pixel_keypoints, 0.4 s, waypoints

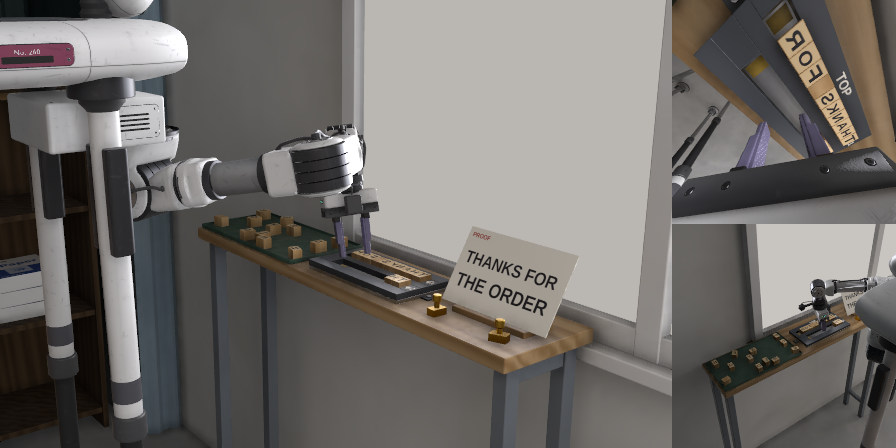R 39 52 1788, 12 99 9, 97 -14 22, 42. Base. Camera 564, 0 -97 -25

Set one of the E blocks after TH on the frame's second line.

R473437544463520556491519540 B500500500
